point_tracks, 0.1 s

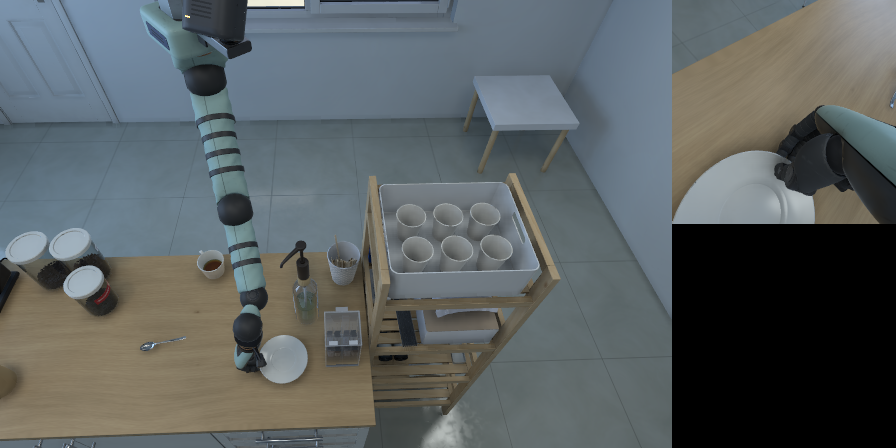R -222 425 1265, 48 44 76, -84 48 26, 0, tips 15 46 122, 22 60 124, 5 59 125, -11 41 61, -27 38 56. Base. Camera 2142, 1 -62 -78
0: (235.7, 355.4, 1.174)
1: (264.5, 361.8, 1.263)
2: (259.2, 364.3, 1.268)
3: (0.015, 0.046, 0.122)
4: (0.022, 0.060, 0.124)
5: (0.005, 0.059, 0.125)
6: (-0.011, 0.041, 0.061)
7: (-0.027, 0.038, 0.056)
base: (0.000, 0.000, 0.000)

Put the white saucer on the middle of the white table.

0: (232.3, 355.7, 1.172)
1: (263.7, 360.8, 1.257)
2: (258.8, 363.5, 1.263)
3: (0.019, 0.068, 0.111)
4: (0.021, 0.050, 0.120)
5: (0.005, 0.043, 0.117)
6: (-0.011, 0.041, 0.058)
7: (-0.027, 0.038, 0.054)
